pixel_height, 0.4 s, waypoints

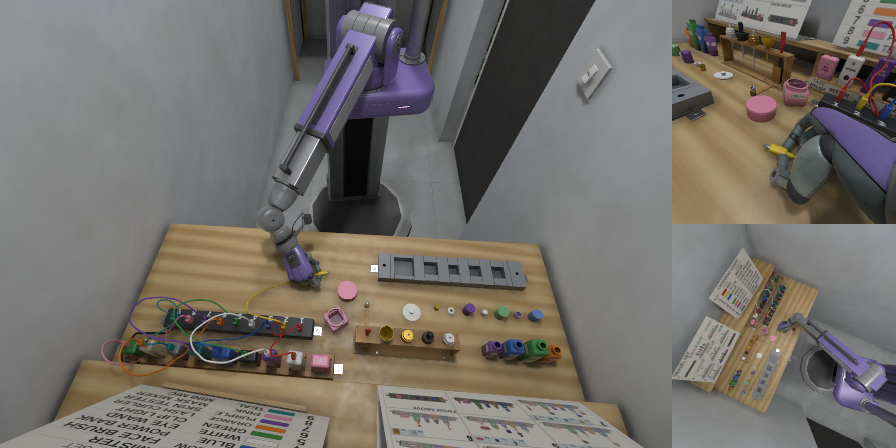R -63 895 407, 47 88 9, 18 0 -98, 0, tips 18 36 104, 19 58 104, 7 33 81, -8 30 73, -17 31 64. Base. Camera 891, -2 83 55, 100 2 0

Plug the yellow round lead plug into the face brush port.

R319274006500500500500t500510495i502490494m500498492r500498493l501500495
